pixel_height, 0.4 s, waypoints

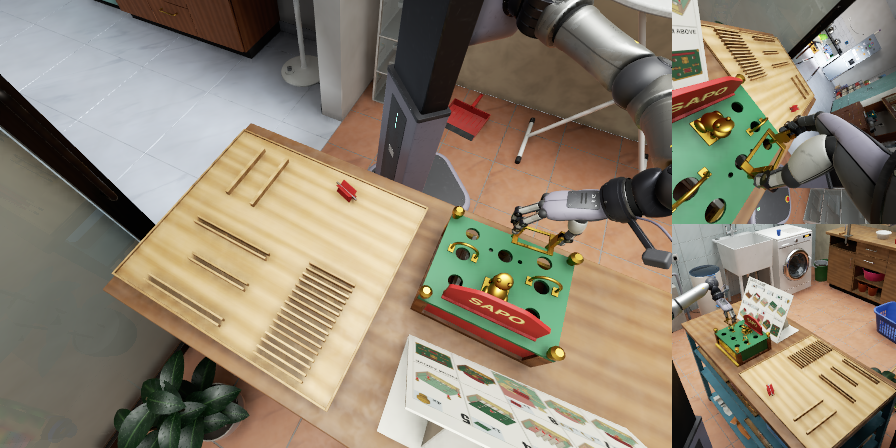R 342 531 269, 1 100 0, -92 1 40, 62, tips 13 2 105, 20 76 106, 5 76 106, -8 37 47. Base. Camera 748, -2 88 48, 100 3 0

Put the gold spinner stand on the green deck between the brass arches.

R522243155501508500485t501514500i500494500m500493499r500500500 B500500500
